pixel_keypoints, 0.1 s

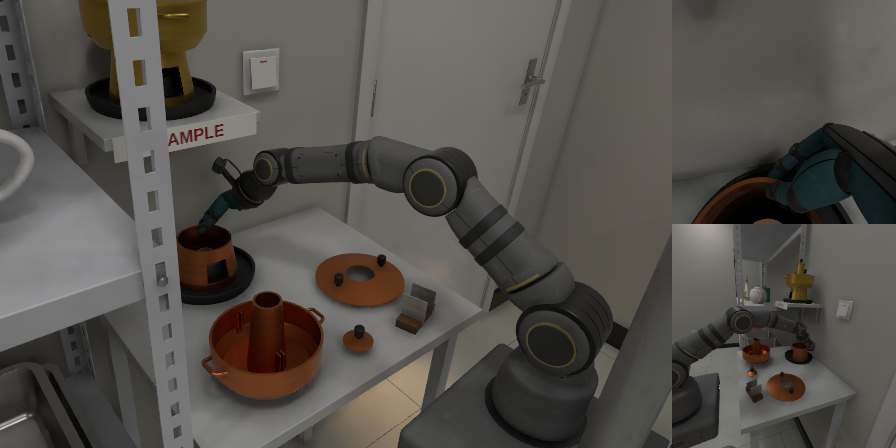R -261 9 1063, -66 75 3, -20 -22 96, 0, tips 12 34 104, 18 43 104, 3 49 105. Base. Camera 1427, 7 -87 -49

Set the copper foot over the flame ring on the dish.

R407438500367508500367504500t504508497i500497499m500496498
